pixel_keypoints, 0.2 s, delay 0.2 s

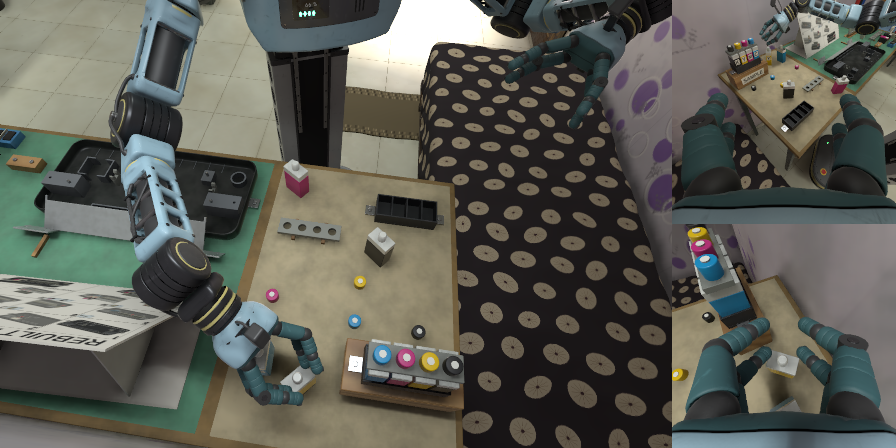R -52 213 500, 67 69 28, -55 71 -44, 28, tips 19 -22 131, 19 22 131, -19 23 131, -19 -23 131. L 345 -217 592, -74 67 6, -61 -70 38, 112, tips 19 66 131, 19 -66 131, -19 -66 131, -19 66 131. Base. Camera 679, 3 -51 -86

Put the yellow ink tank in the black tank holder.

R402652551470711543456743556t500507498i500490497m500491497r500509497 L764225500676270500742337500 B500500500
